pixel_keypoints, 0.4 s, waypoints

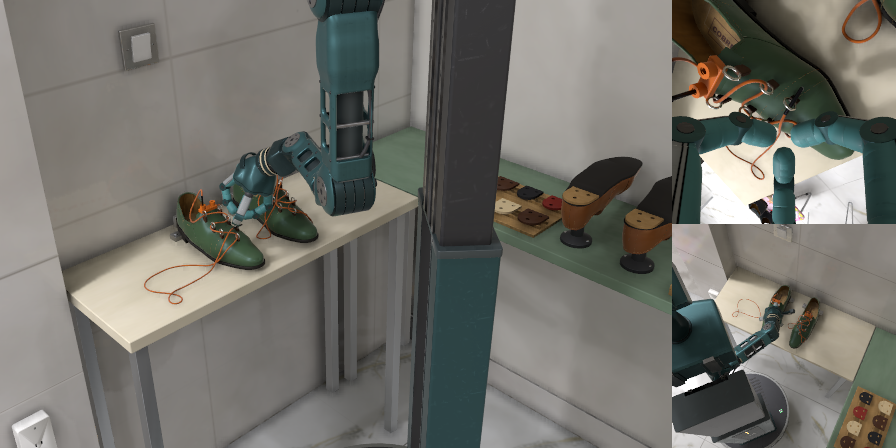R -217 -13 1731, -41 76 50, 75 60 -29, 15, tips 0 -16 136, 13 8 136, -14 8 137. Base. Camera 934, -1 -87 -49

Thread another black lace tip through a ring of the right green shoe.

R421428501394487498412492513t500500500i500500500m500500500 B500500500
